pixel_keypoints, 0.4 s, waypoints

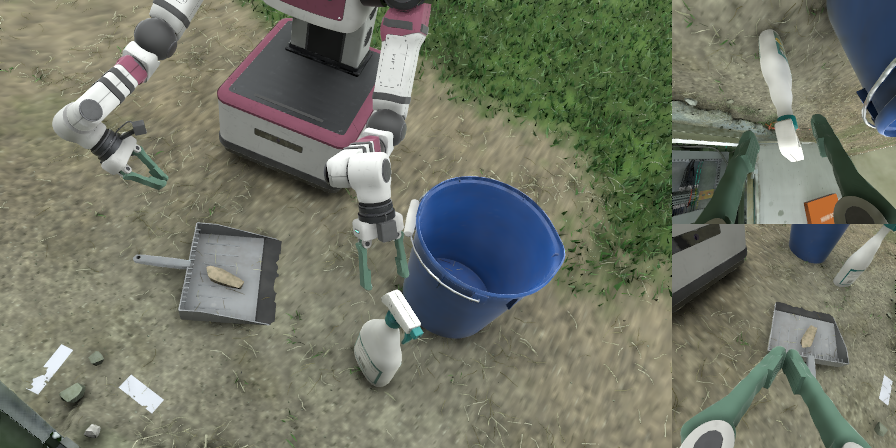R -396 -96 1177, 64 52 56, -8 78 -62, 0. L 94 100 1017, 15 93 32, 90 -26 34, 66. Camera 1154, 13 -58 -80

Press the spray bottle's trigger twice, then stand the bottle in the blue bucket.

R278387500326429502323442498 L548534502574607502536629502
